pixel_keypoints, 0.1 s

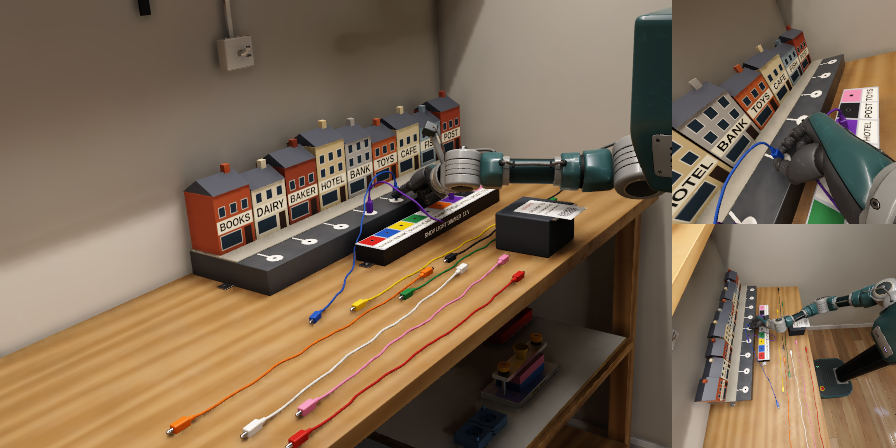R 138 -69 1669, -75 39 54, 46 -29 84, 0, tips 16 37 124, 17 57 125, 7 45 63, -10 43 55, -22 42 50. Base. Camera 550, -8 -94 -32

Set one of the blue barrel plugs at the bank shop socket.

R608426501561462499565457502t504534484i506467482m500500500r500499500l500500500 B500500500
